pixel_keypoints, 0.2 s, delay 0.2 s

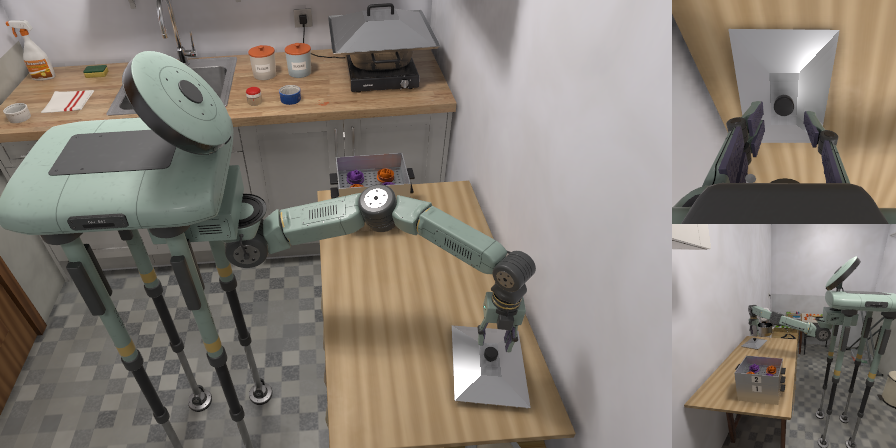R 393 286 1271, 4 75 66, -99 -6 12, 52. Base. Camera 1311, -4 -75 -66

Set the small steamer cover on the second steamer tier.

R663634517670682515641678516 B500500500
